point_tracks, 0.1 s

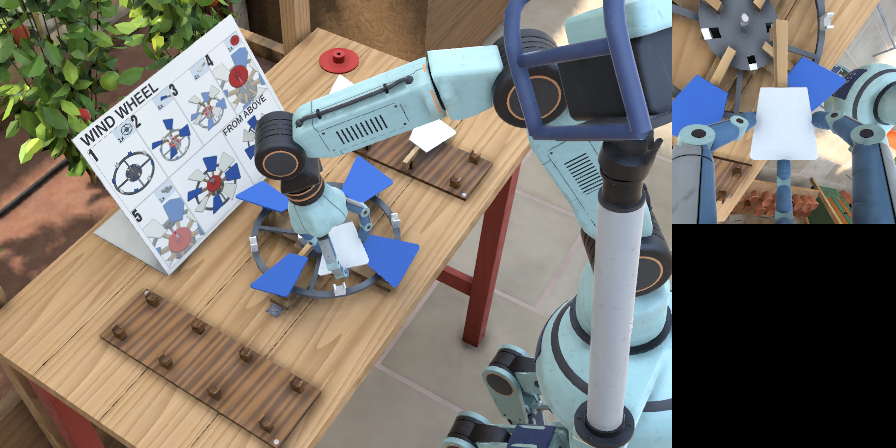R 9 43 1307, 35 61 71, 83 15 -53, 69, tips 0 -43 147, 37 21 146, -37 21 146. Base. Camera 1157, -2 -66 -75
0: (313.4, 203.0, 1.222)
1: (317.8, 244.5, 1.331)
2: (363.6, 253.8, 1.283)
3: (0.000, -0.043, 0.147)
4: (0.037, 0.021, 0.146)
5: (-0.037, 0.021, 0.146)
base: (0.000, 0.000, 0.000)

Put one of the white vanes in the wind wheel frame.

0: (310.5, 225.8, 1.231)
1: (318.5, 266.6, 1.335)
2: (358.6, 269.7, 1.301)
3: (0.000, -0.039, 0.146)
4: (0.033, 0.018, 0.145)
5: (-0.032, 0.019, 0.146)
